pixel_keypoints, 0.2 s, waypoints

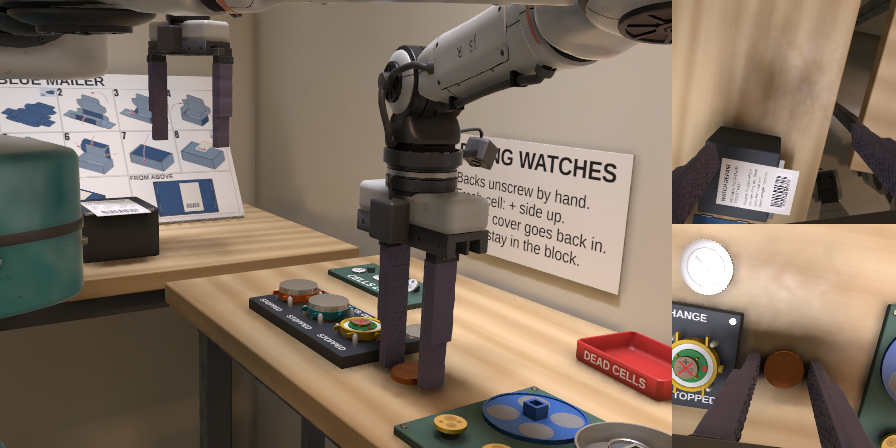R 70 130 677, -3 98 20, 55 19 -82, 46. L -221 -133 1088, -3 98 20, 78 15 -61, 128. Base. Camera 277, 3 -98 -20

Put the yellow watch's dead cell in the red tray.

R579498499549667502598704495 L353246500 B500500500
